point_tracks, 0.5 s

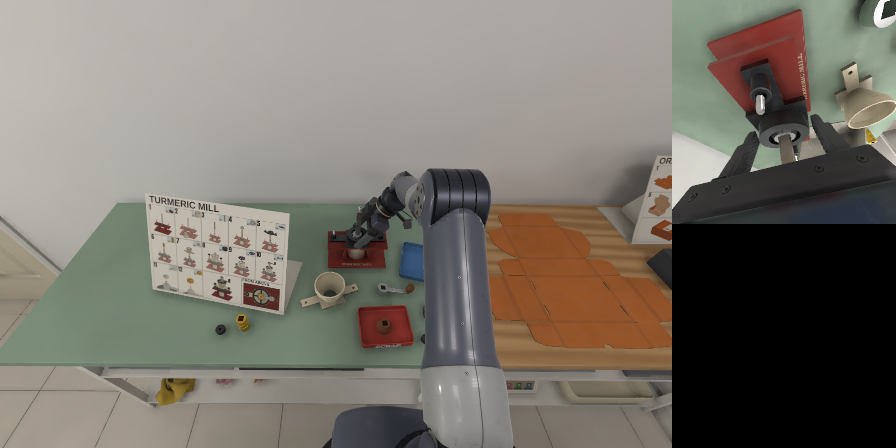R 70 34 918, -53 59 61, 0 72 -70, 76. Base. Camera 781, 0 -70 -71
0: (380.8, 210.2, 0.845)
1: (356.3, 222.8, 0.951)
2: (357.9, 245.3, 0.885)
base: (0.000, 0.000, 0.000)

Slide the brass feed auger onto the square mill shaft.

0: (397.9, 193.2, 0.798)
1: (370.2, 208.7, 0.904)
2: (373.2, 231.4, 0.837)
